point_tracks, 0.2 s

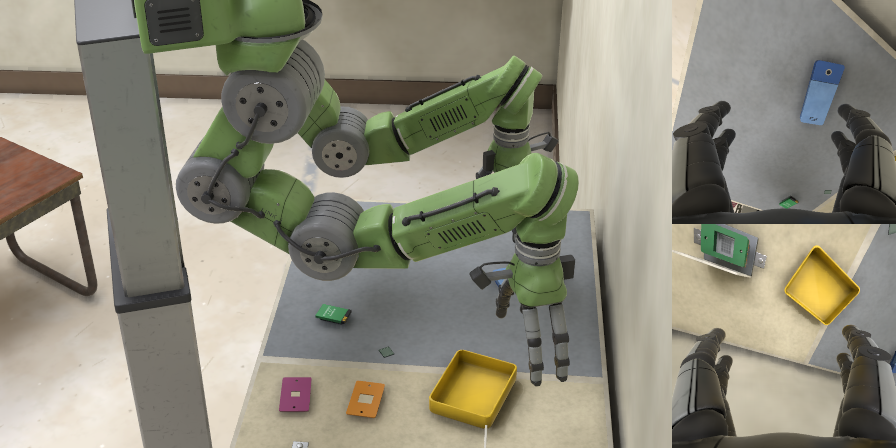R 274 163 1553, 4 83 56, -20 -54 82, 126, tips 18 -74 147, 18 74 147, -18 74 147, -18 -74 147. L 300 -18 1937, 4 83 56, 37 51 -78, 121, tips 18 68 147, 18 -68 147, -18 -68 147, -18 68 147. Base. Camera 1181, -4 -83 -56
0: (534.9, 270.3, 1.486)
1: (548.0, 372.6, 1.494)
2: (512.5, 307.3, 1.613)
3: (0.018, -0.074, 0.147)
4: (0.018, 0.074, 0.147)
5: (-0.018, 0.074, 0.147)
6: (-0.018, -0.074, 0.147)
10: (509.1, 153.7, 1.869)
11: (526.2, 233.2, 1.882)
12: (486.5, 193.1, 1.991)
13: (0.018, 0.068, 0.147)
14: (0.018, -0.068, 0.147)
15: (-0.018, -0.068, 0.147)
16: (-0.018, 0.068, 0.147)
base: (0.000, 0.000, 0.000)

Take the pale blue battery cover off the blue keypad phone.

0: (542.0, 264.2, 1.520)
1: (553.8, 364.3, 1.528)
2: (521.2, 300.2, 1.647)
10: (510.9, 157.5, 1.866)
11: (535.3, 230.0, 1.894)
12: (481.7, 203.6, 1.971)
13: (0.018, 0.058, 0.147)
14: (0.018, -0.057, 0.147)
15: (-0.018, -0.057, 0.147)
16: (-0.018, 0.057, 0.147)
